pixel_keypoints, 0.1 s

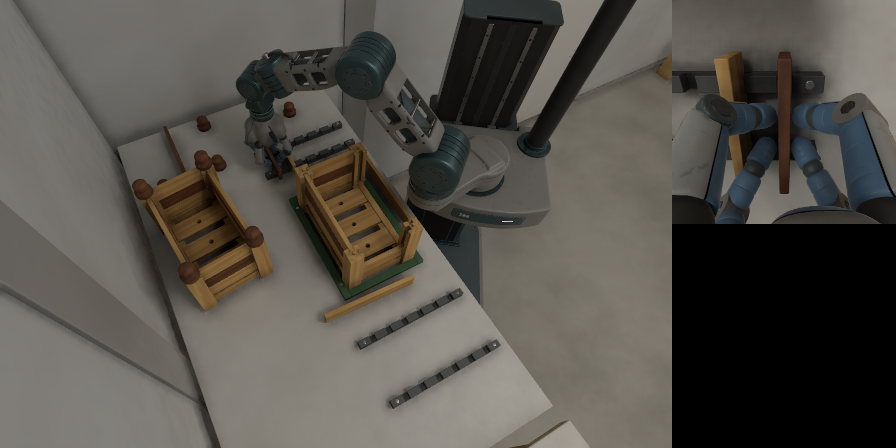R -183 -191 1209, 0 51 86, -95 -26 15, 27, tips 0 -23 158, 23 0 157, 0 23 157, -23 0 157. Base. Camera 979, 1 -51 -86

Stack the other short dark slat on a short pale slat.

R428352500441400500428395499t500503500i498500500m500498500r502500500 B500500500
